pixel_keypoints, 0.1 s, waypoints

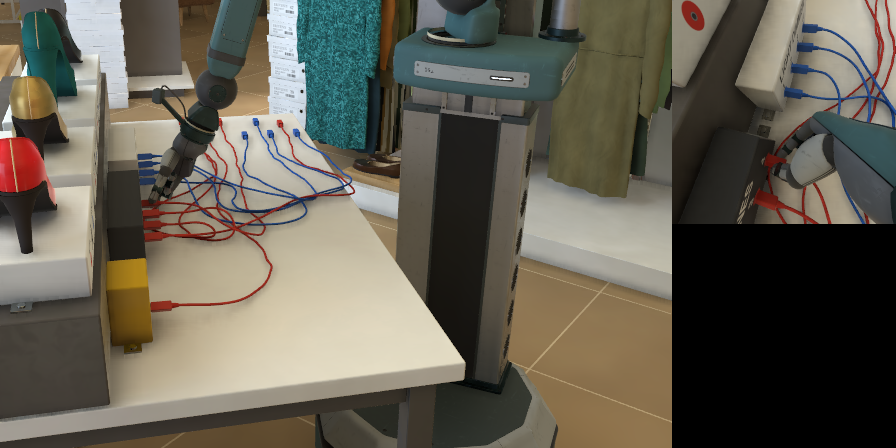R -339 -47 1531, -46 82 -35, -13 32 94, 0, tips 13 38 123, 16 59 125, 7 45 62. Base. Camera 628, 2 -91 -41

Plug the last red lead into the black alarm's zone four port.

R348386500313458499314464499t505525489i506472487m500500500 B500500501
